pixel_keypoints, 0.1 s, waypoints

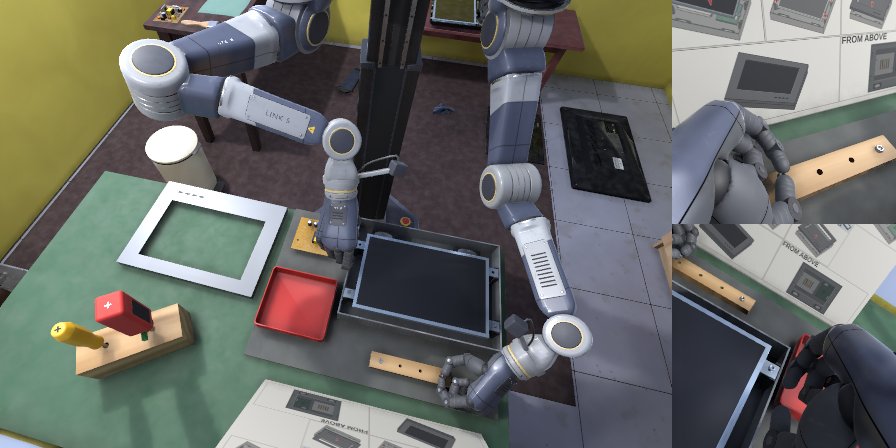R 33 60 689, 17 54 82, -22 84 -50, 7, tips 17 31 106, 18 63 108, 7 43 74, -10 40 66, -21 39 59. L 200 298 650, -64 13 75, 35 -83 44, 0, tips 17 -36 105, 19 -54 108, 6 -44 68, -10 -41 60, -22 -40 55. Base. Camera 1576, 1 -52 -86

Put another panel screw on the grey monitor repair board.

R506495501516535499514549503t500500500i500499500m500500499r500500500l500500500 L661748504601716505598737501t500498500i499502499m500500500r500501501l501500500 B500500500
